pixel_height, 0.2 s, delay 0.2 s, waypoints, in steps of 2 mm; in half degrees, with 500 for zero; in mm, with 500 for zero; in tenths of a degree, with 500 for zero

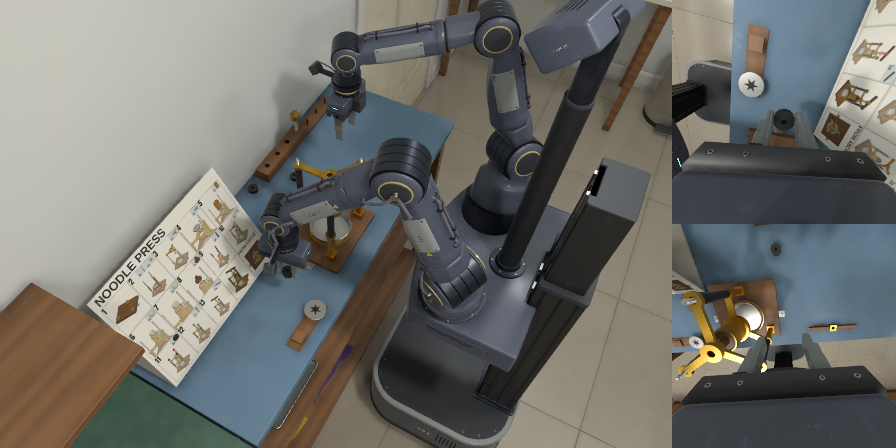R 19 1001 1029, 0 100 0, 48 0 88, 52. L -121 1147 702, 0 100 0, -93 -1 35, 29. Base. Camera 2077, -1 81 59, 100 1 0

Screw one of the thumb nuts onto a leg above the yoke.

R357100535500500501500 L300240500500464500471 B500500500
